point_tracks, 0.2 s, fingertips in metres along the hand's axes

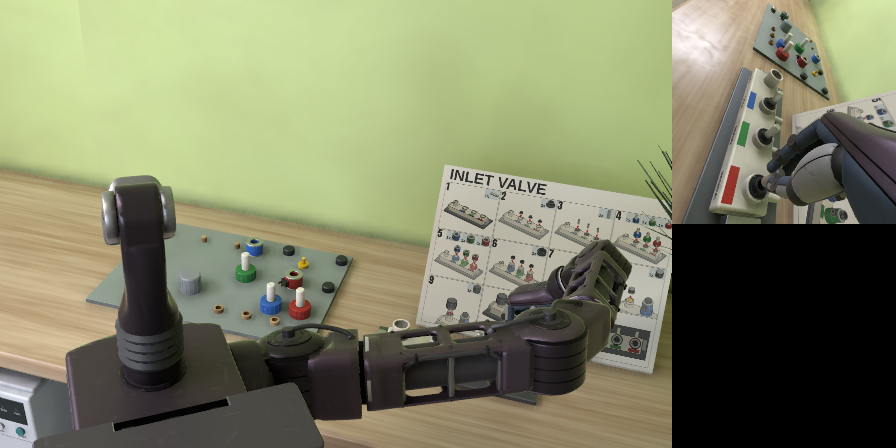R 303 185 1255, -4 86 51, -79 -34 51, 2, tips 13 32 105, 20 46 106, 5 47 105, -8 35 50, -18 34 46. Base. Camera 877, 5 -86 -51
0: (531.5, 275.1, 1.194)
1: (524.9, 338.0, 1.249)
2: (512.9, 332.4, 1.260)
3 thumb: (0.013, 0.032, 0.105)
4 index: (0.020, 0.046, 0.106)
5 middle: (0.005, 0.047, 0.105)
6 ring: (-0.008, 0.035, 0.050)
7 little: (-0.018, 0.034, 0.046)
base: (0.000, 0.000, 0.000)

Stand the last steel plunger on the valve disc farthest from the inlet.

0: (532.1, 277.0, 1.195)
1: (525.0, 339.5, 1.251)
2: (513.9, 334.4, 1.261)
3 thumb: (0.014, 0.040, 0.102)
4 index: (0.019, 0.042, 0.105)
5 middle: (0.005, 0.044, 0.104)
base: (0.000, 0.000, 0.001)
